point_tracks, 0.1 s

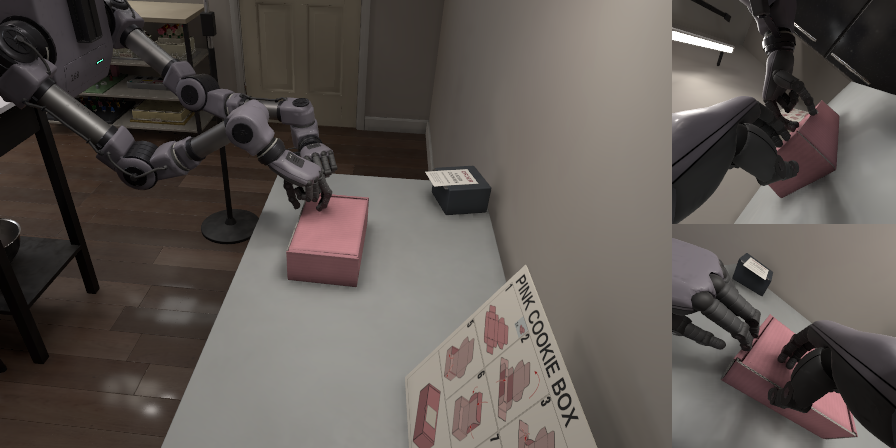R -62 -46 1179, 9 84 54, 99 0 -17, 39, tips 15 20 124, 23 74 125, 5 73 125, -11 40 66, -27 38 60. L -39 -79 1258, 28 94 -21, -4 23 97, 30, tips 15 -24 125, 23 -70 125, 5 -69 125, -11 -40 66, -27 -38 60. Base. Camera 1506, 2 -83 -56
0: (300.8, 154.6, 1.114)
1: (294.8, 202.6, 1.184)
2: (320.2, 202.5, 1.174)
3: (0.015, 0.020, 0.124)
4: (0.023, 0.074, 0.125)
5: (0.005, 0.073, 0.125)
6: (-0.011, 0.040, 0.066)
7: (-0.027, 0.038, 0.060)
10: (305.5, 145.3, 1.283)
11: (318.8, 193.1, 1.282)
12: (318.9, 187.2, 1.234)
13: (0.015, -0.024, 0.125)
14: (0.023, -0.070, 0.125)
15: (0.005, -0.069, 0.125)
16: (-0.011, -0.040, 0.066)
17: (-0.027, -0.038, 0.060)
base: (0.000, 0.000, 0.000)

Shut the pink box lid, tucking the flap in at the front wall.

0: (299.6, 156.9, 1.117)
1: (293.5, 204.5, 1.188)
2: (318.9, 204.5, 1.178)
10: (303.7, 150.6, 1.292)
11: (316.5, 197.6, 1.289)
12: (316.6, 194.1, 1.254)
14: (0.021, -0.041, 0.115)
15: (0.005, -0.076, 0.128)
17: (-0.027, -0.038, 0.059)
